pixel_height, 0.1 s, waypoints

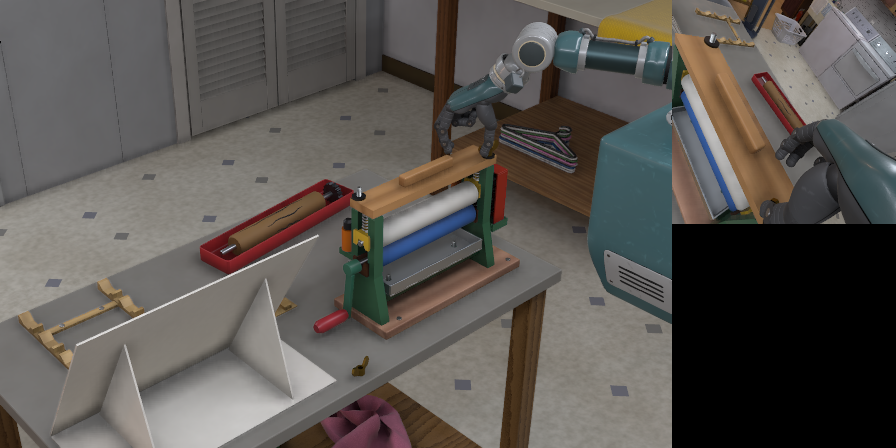R 228 852 1696, 0 100 0, -96 0 29, 48, tips 17 13 125, 24 76 126, 6 77 125, -10 40 66, -22 40 59. Base. Camera 1116, 0 51 86, 100 1 0

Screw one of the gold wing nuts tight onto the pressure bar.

R460142266500500500486t498509499m500500500r500500500l500500499 B500500500
